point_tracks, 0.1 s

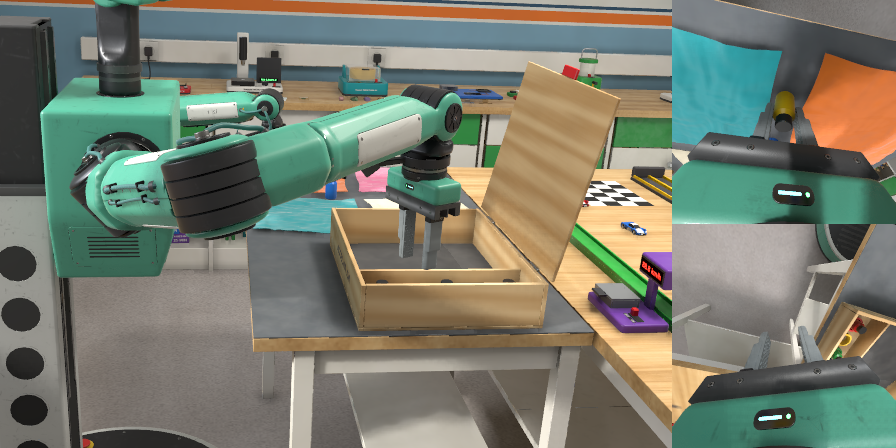R 119 45 1181, -4 94 33, -56 -30 78, 42. L -134 -104 2093, 16 92 35, -12 -33 94, 29. Base. Camera 628, 5 -94 -33
0: (422.9, 174.2, 1.141)
1: (430.5, 260.7, 1.157)
2: (403.4, 246.8, 1.205)
10: (274.0, 137.7, 2.051)
11: (282.3, 179.8, 2.116)
12: (283.4, 185.2, 2.070)
base: (0.000, 0.000, 0.000)

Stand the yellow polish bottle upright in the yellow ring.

0: (422.9, 174.3, 1.141)
1: (430.5, 260.8, 1.157)
2: (403.5, 246.9, 1.205)
10: (273.9, 134.9, 2.050)
11: (282.2, 177.3, 2.113)
12: (283.2, 182.3, 2.070)
